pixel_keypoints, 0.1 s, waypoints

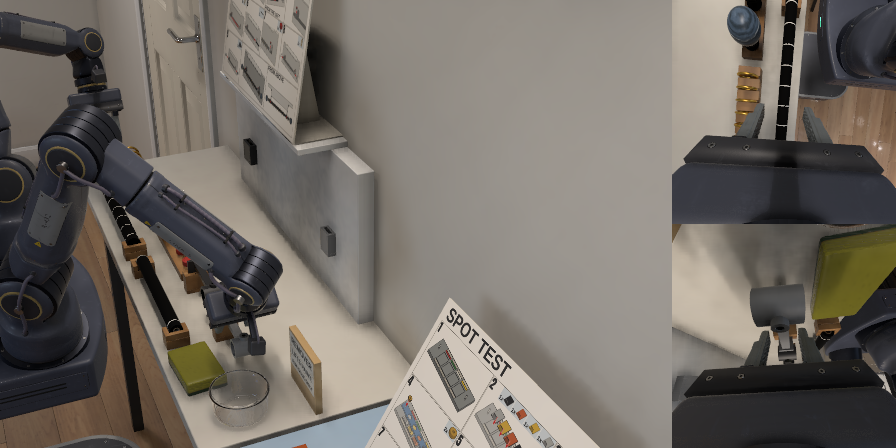R -175 167 1582, -24 40 88, -92 20 -34, 40. L -511 -170 2047, 18 98 8, -92 19 -34, 55. Base. Camera 954, -2 -88 -47

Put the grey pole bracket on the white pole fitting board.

R406612506412642506379653506 L258303501252388500286379500 B501500500
